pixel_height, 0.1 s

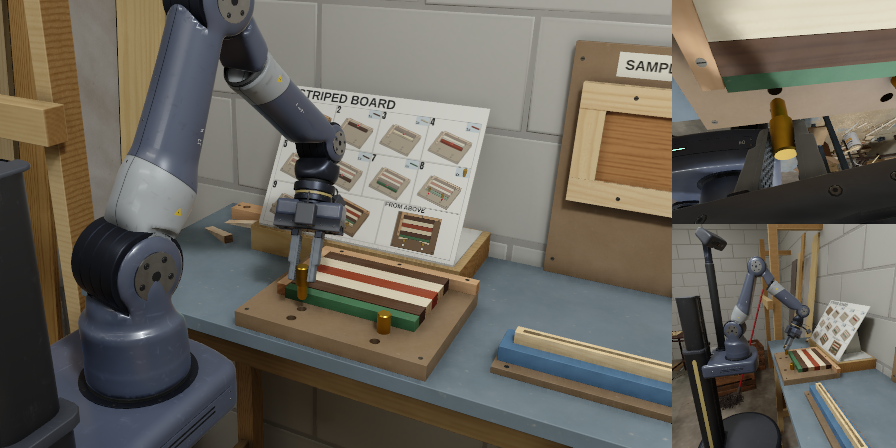R -45 508 1031, -12 87 -49, 98 1 -22, 21. Base. Camera 601, 1 38 93, 100 -2 0

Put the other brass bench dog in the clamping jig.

R301274092500500500479 B500500500
